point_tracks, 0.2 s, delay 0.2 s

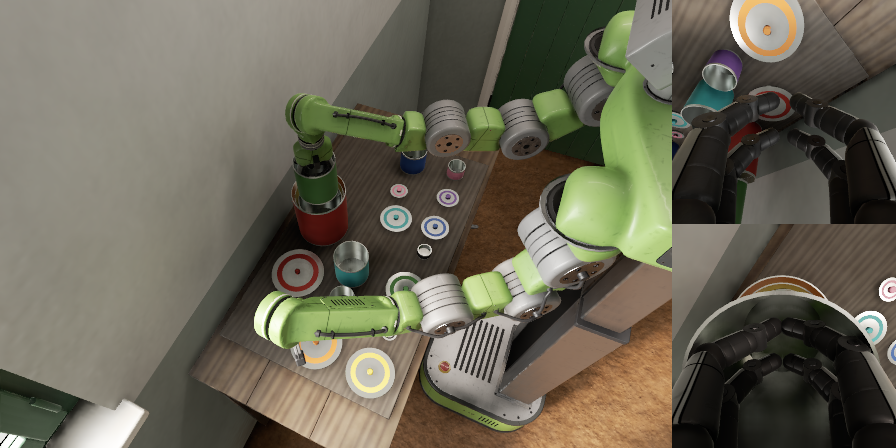R -53 -141 1162, 2 36 93, 97 -23 7, 0, tips 18 -8 145, 18 5 144, -18 6 144, -18 -10 145. L -98 207 972, -4 20 98, -96 27 -10, 8, tips 18 12 146, 18 -12 147, -18 -11 146, -18 11 146. Base. Camera 1167, -6 -54 -84
0: (311.5, 145.7, 1.050)
1: (311.1, 170.4, 1.161)
2: (318.5, 168.7, 1.163)
3: (0.018, -0.008, 0.145)
4: (0.018, 0.005, 0.144)
5: (-0.018, 0.006, 0.144)
6: (-0.018, -0.010, 0.145)
10: (287.2, 317.4, 0.854)
11: (284.4, 318.7, 0.970)
12: (296.6, 315.0, 0.973)
13: (0.018, 0.012, 0.146)
14: (0.018, -0.012, 0.147)
15: (-0.018, -0.011, 0.146)
16: (-0.018, 0.011, 0.146)
base: (0.000, 0.000, 0.000)

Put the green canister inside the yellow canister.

0: (312.0, 150.4, 1.064)
1: (299.0, 177.2, 1.173)
2: (331.4, 169.8, 1.178)
3: (0.018, -0.038, 0.147)
4: (0.018, 0.047, 0.146)
5: (-0.018, 0.048, 0.146)
6: (-0.018, -0.047, 0.146)
10: (287.2, 317.4, 0.854)
11: (284.4, 318.7, 0.970)
12: (296.8, 314.9, 0.973)
13: (0.018, 0.012, 0.147)
15: (-0.018, -0.012, 0.146)
16: (-0.018, 0.012, 0.146)
